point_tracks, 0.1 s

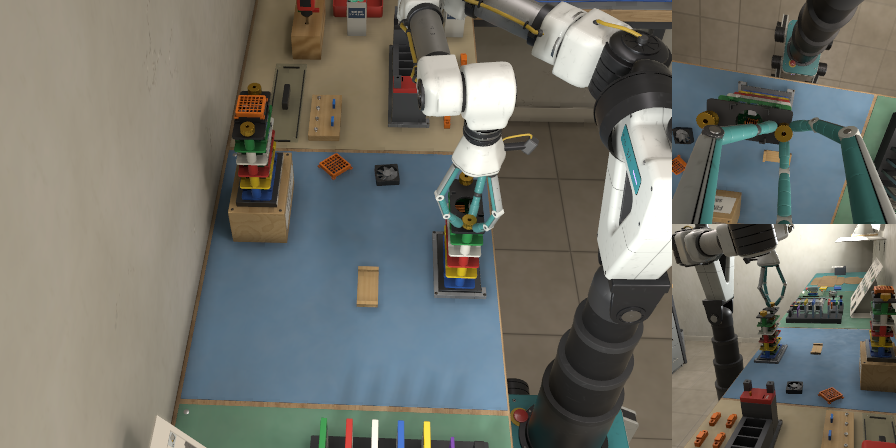R 231 -6 1431, 3 65 76, -41 70 -59, 21, tips 0 -18 199, 14 7 199, -14 9 199. Base. Camera 1283, -2 -65 -76
0: (475.5, 170.8, 1.340)
1: (472.1, 211.2, 1.443)
2: (464.8, 227.7, 1.419)
3: (0.000, -0.018, 0.199)
4: (0.014, 0.007, 0.199)
5: (-0.014, 0.009, 0.199)
base: (0.000, 0.000, 0.000)

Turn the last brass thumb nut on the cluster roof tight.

0: (475.8, 171.1, 1.340)
1: (474.3, 216.1, 1.436)
2: (463.1, 222.8, 1.426)
3: (0.000, -0.011, 0.197)
4: (0.005, 0.003, 0.196)
5: (-0.005, 0.003, 0.196)
